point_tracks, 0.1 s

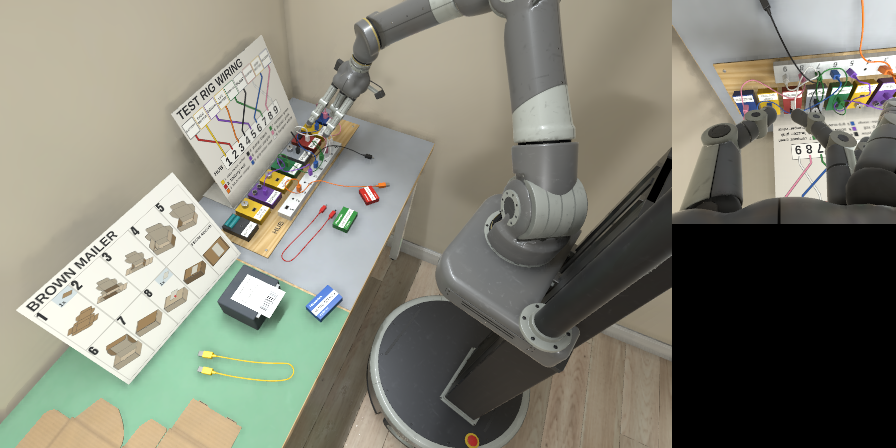R 12 -359 1229, -30 46 84, -54 64 -54, 18, tips 0 -22 176, 30 125 157, 0 20 178, -30 122 160. Base. Camera 1777, 0 -58 -82
0: (351.4, 80.1, 1.129)
1: (342.0, 106.3, 1.240)
2: (335.4, 112.2, 1.219)
3: (0.000, -0.022, 0.176)
4: (0.030, 0.125, 0.157)
5: (0.000, 0.020, 0.178)
6: (-0.030, 0.122, 0.160)
base: (0.000, 0.000, 0.000)

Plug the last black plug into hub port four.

0: (363.7, 82.3, 1.126)
1: (358.0, 110.6, 1.236)
2: (351.9, 116.9, 1.216)
4: (0.030, 0.124, 0.157)
6: (-0.030, 0.126, 0.156)
base: (0.000, 0.000, -0.001)
